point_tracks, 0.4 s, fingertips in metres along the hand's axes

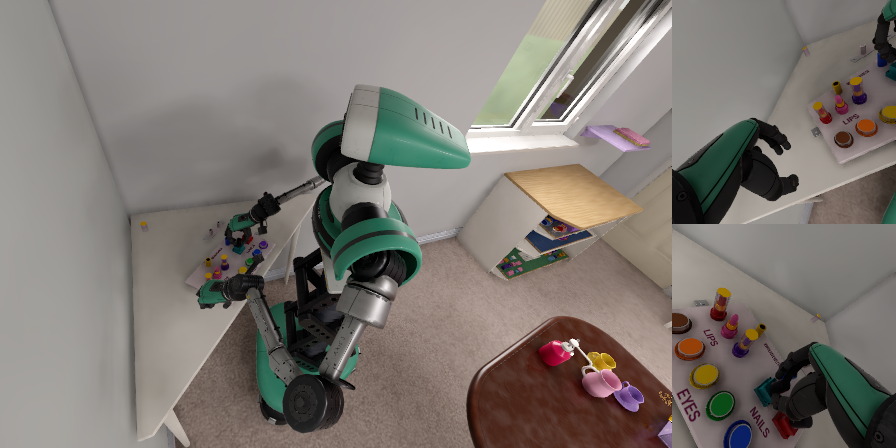R -375 66 1173, -23 67 70, -97 -9 -23, 22, tips 15 28 125, 24 63 125, 6 66 126, -9 40 60, -21 40 55. L -364 240 932, -23 67 70, 94 35 -3, 38, tips 15 -21 125, 24 -73 126, 6 -73 126, -10 -40 66, -21 -39 60. Base. Camera 1019, 23 -68 -70
0: (238.0, 218.8, 1.088)
1: (243.5, 240.4, 1.177)
2: (232.3, 239.6, 1.168)
3 thumb: (0.015, 0.028, 0.125)
4 index: (0.024, 0.063, 0.125)
5 middle: (0.006, 0.066, 0.126)
6 ring: (-0.009, 0.040, 0.060)
7 little: (-0.021, 0.040, 0.055)
10: (214.5, 279.8, 0.848)
11: (225.1, 304.4, 0.932)
12: (207.7, 297.7, 0.933)
13 thumb: (0.015, -0.021, 0.125)
14 index: (0.024, -0.073, 0.126)
15 middle: (0.006, -0.073, 0.126)
16 ring: (-0.010, -0.040, 0.066)
17 little: (-0.021, -0.039, 0.060)
base: (0.000, 0.000, 0.000)

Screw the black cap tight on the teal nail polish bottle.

0: (238.0, 218.7, 1.088)
1: (242.5, 237.3, 1.185)
2: (233.5, 242.8, 1.158)
3 thumb: (0.015, 0.027, 0.125)
4 index: (0.024, 0.065, 0.125)
5 middle: (0.006, 0.066, 0.125)
6 ring: (-0.009, 0.040, 0.063)
7 little: (-0.020, 0.039, 0.058)
10: (214.4, 279.9, 0.848)
11: (225.0, 304.5, 0.931)
12: (207.6, 297.8, 0.933)
13 thumb: (0.015, -0.020, 0.125)
17 little: (-0.021, -0.039, 0.059)
